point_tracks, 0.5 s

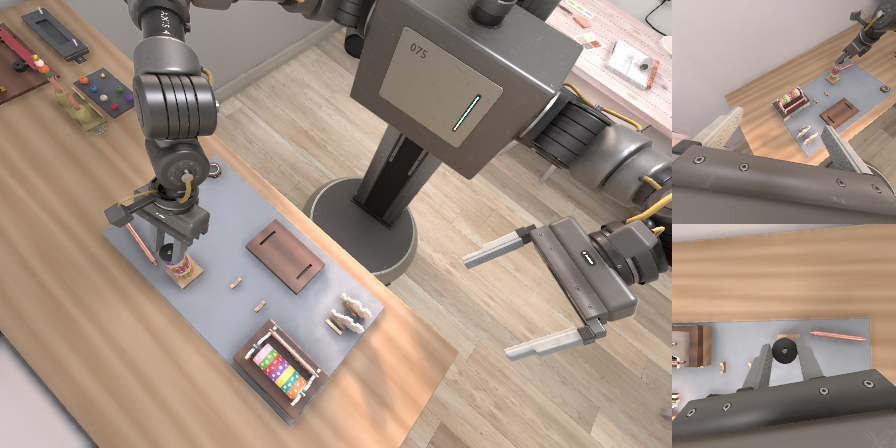R -303 48 608, -38 69 62, -85 -52 6, 33. L 191 95 409, -82 45 35, -16 -77 62, 110. Camera 1566, 18 -41 -89
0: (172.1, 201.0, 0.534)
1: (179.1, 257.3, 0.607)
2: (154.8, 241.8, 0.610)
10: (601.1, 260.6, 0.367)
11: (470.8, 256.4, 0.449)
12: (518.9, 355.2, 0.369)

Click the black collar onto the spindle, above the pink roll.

0: (173.7, 204.3, 0.543)
1: (173.0, 254.6, 0.617)
2: (163.8, 248.8, 0.618)
